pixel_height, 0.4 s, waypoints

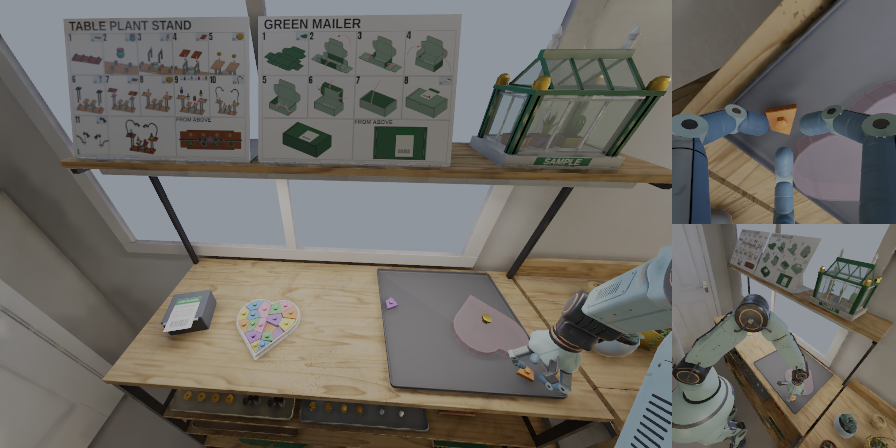R 526 669 265, -1 100 0, -27 0 96, 32, tips 0 -24 133, 21 12 132, -21 12 132. Base. Camera 722, 0 58 81, 100 0 0

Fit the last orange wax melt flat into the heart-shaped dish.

R532370044500502499501t500499500i500500500m500500500 B500500500
